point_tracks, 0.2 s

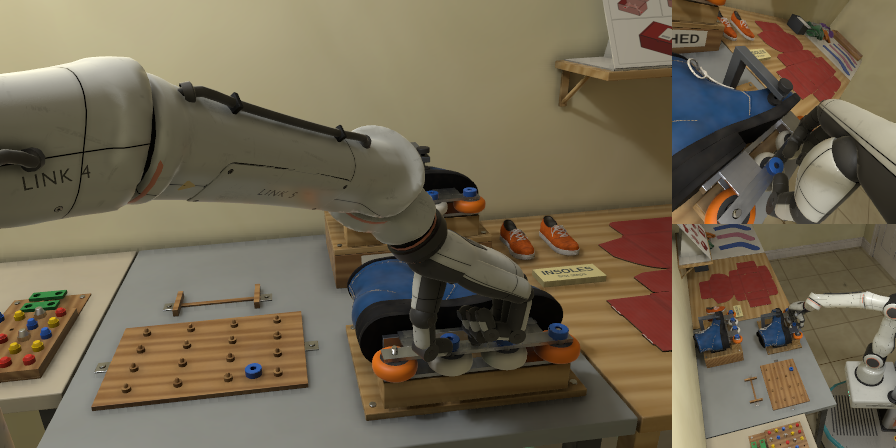R 160 161 708, 5 92 39, 92 -19 35, 13, tips 24 41 155, 25 89 156, 9 62 105, -14 57 94, -30 56 84. Base. Camera 516, -5 -92 -38
0: (465.5, 265.3, 0.662)
1: (450.2, 353.7, 0.702)
2: (472.3, 346.5, 0.714)
3: (0.024, 0.041, 0.155)
4: (0.025, 0.089, 0.156)
5: (0.009, 0.062, 0.105)
6: (-0.014, 0.057, 0.094)
7: (-0.030, 0.056, 0.084)
base: (0.000, 0.000, 0.000)

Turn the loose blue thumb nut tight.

0: (450.3, 258.2, 0.682)
1: (436.7, 344.5, 0.722)
2: (458.3, 337.7, 0.733)
3: (0.024, 0.042, 0.155)
4: (0.025, 0.090, 0.156)
6: (-0.014, 0.057, 0.093)
